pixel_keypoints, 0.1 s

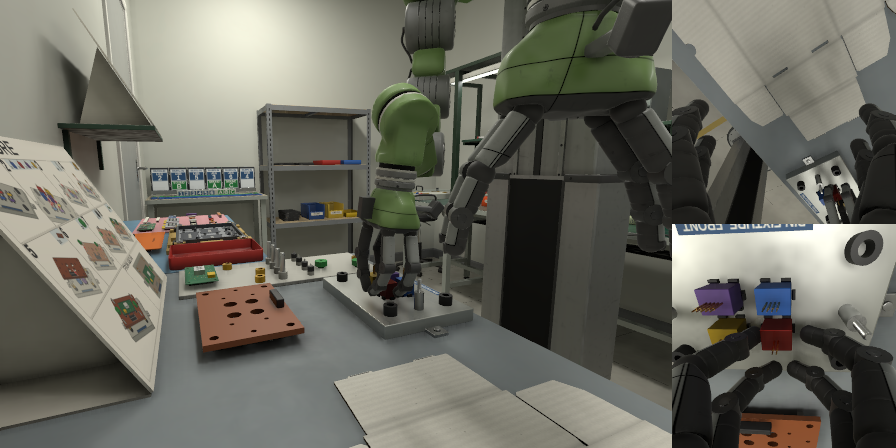R 69 93 570, -11 98 18, 39 21 -90, 31, tips 18 -25 146, 18 22 145, -18 10 146, -18 -10 147. L 165 9 277, 1 99 16, -98 -2 19, 126, tips 18 74 147, 18 -74 147, -18 -74 147, -18 74 147. Base. Camera 228, -1 -99 -16

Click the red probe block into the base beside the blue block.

R554461496537568493552582500t500501500i500500500m500500501r500500500 L731267501 B500500500
